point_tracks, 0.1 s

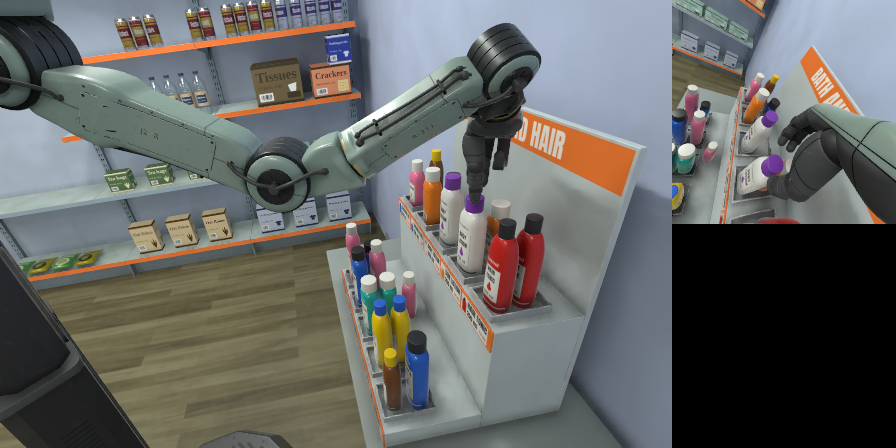R 267 -74 668, 12 86 50, 38 -51 78, 53, tips 20 20 148, 31 92 150, 9 91 150, -13 49 80. Base. Camera 748, -12 -86 -50
0: (481.4, 120.6, 0.607)
1: (474.2, 192.4, 0.640)
2: (476.7, 176.3, 0.696)
3: (0.020, 0.020, 0.148)
4: (0.031, 0.092, 0.150)
5: (0.009, 0.091, 0.150)
6: (-0.013, 0.049, 0.080)
base: (0.000, 0.000, 0.000)

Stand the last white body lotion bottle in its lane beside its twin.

0: (480.5, 126.3, 0.612)
1: (473.4, 196.8, 0.646)
2: (475.9, 181.4, 0.699)
3: (0.020, 0.023, 0.148)
4: (0.031, 0.089, 0.150)
5: (0.008, 0.088, 0.150)
base: (0.000, 0.000, -0.001)
